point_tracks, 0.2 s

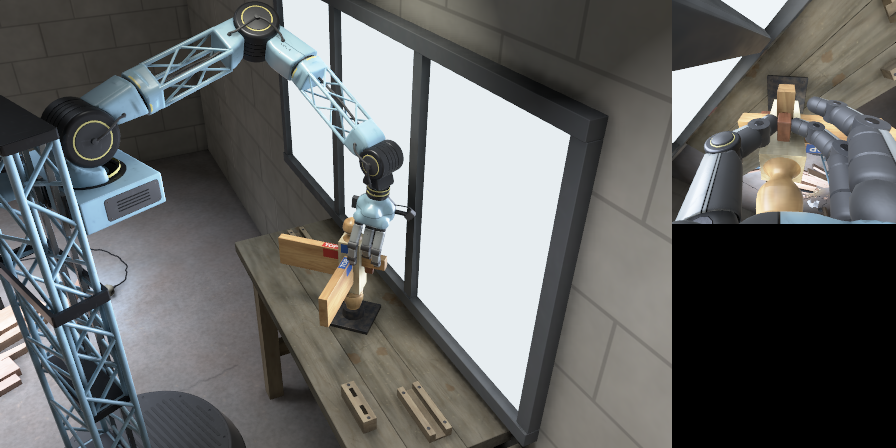R 95 66 1701, -5 80 59, -37 54 -76, 12, tips 0 -18 176, 30 38 178, 0 17 174, -30 58 178. Camera 1221, -2 -84 -54
0: (374.5, 211.4, 1.630)
1: (372.4, 244.3, 1.714)
2: (368.5, 251.0, 1.689)
3: (0.000, -0.018, 0.176)
4: (0.030, 0.038, 0.178)
5: (0.000, 0.017, 0.174)
6: (-0.030, 0.058, 0.178)

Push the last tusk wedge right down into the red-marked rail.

0: (374.1, 212.2, 1.631)
1: (371.4, 246.3, 1.710)
2: (369.0, 250.5, 1.695)
3: (0.000, -0.005, 0.171)
4: (0.030, 0.039, 0.178)
5: (0.000, 0.000, 0.167)
